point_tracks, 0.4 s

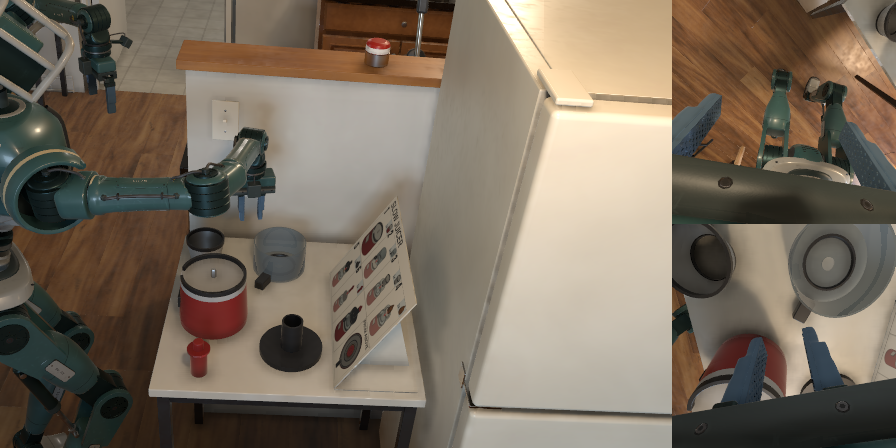R -214 -24 1886, -9 82 56, 96 -8 26, 35. L -594 -318 1904, -9 82 56, 59 50 -64, 110. Base. Camera 1260, 9 -82 -56
0: (250.8, 172.3, 1.818)
1: (239.0, 214.1, 1.879)
2: (260.5, 212.5, 1.893)
10: (96.7, 53.0, 1.836)
11: (111.4, 108.1, 1.862)
12: (91.2, 88.2, 1.945)
base: (0.000, 0.000, 0.000)

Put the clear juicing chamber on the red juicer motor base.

0: (255.7, 189.4, 1.873)
1: (244.0, 230.3, 1.931)
2: (264.7, 227.0, 1.951)
10: (96.8, 53.0, 1.837)
11: (111.4, 108.1, 1.863)
12: (91.3, 88.2, 1.945)
